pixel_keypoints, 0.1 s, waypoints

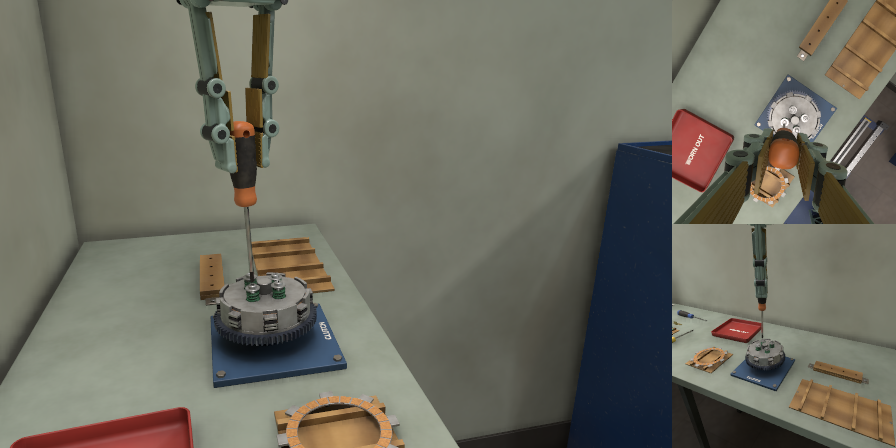R -112 -90 632, 0 95 32, 77 -21 60, 31. Base. Camera 395, 0 -95 -32

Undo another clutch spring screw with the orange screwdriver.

R401226501389387516424384488 B500500500
